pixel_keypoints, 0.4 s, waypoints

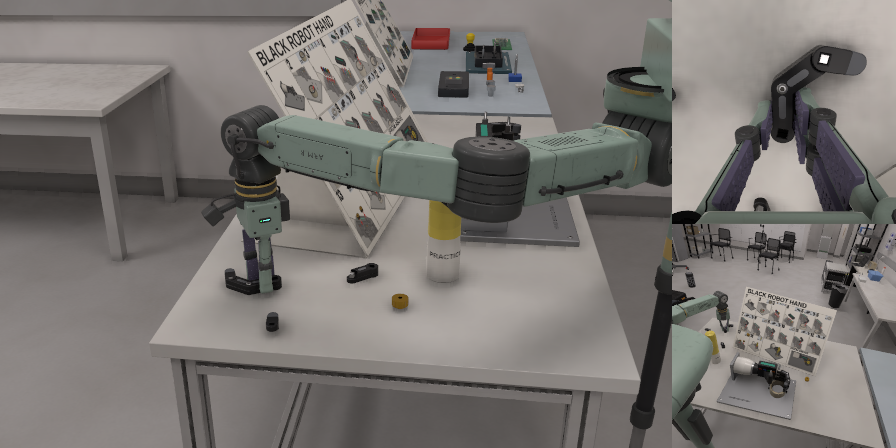R -117 87 1203, 3 90 43, -35 -39 85, 20. Base. Camera 609, -2 -90 -43

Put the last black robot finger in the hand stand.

R445347452449462460450454448 B500500500
